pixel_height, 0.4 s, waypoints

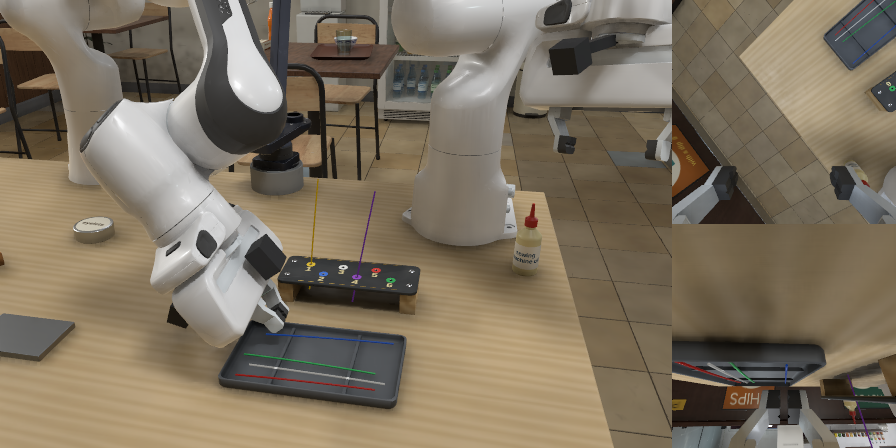R -73 393 595, 61 79 -8, 14 0 99, 6. L 266 186 577, -14 93 -33, -63 18 76, 80. Camera 431, 0 42 91, 100 1 0

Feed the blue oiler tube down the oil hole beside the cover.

R276326020500500500502
